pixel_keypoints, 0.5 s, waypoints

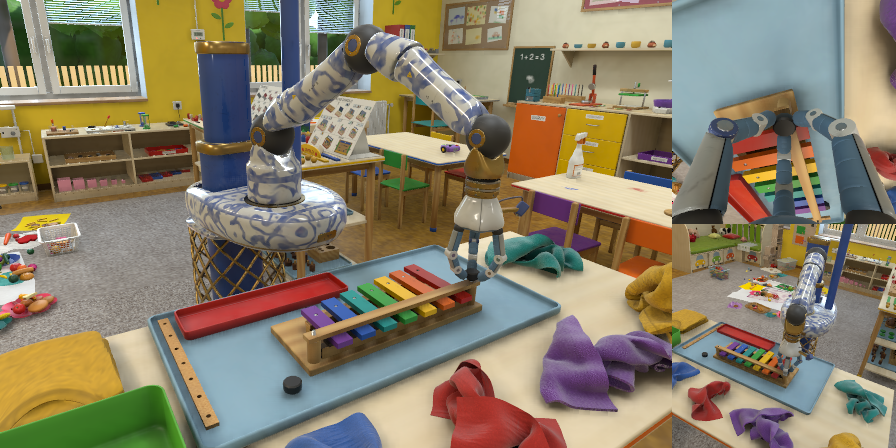R 257 88 878, -1 94 33, -23 32 -92, 23, tips 0 -19 146, 17 10 146, -17 10 147. Base. Camera 466, 1 -94 -34

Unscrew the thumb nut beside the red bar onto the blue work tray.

R640477499627565488640571512t500506498i494496498m507496497 B500500500
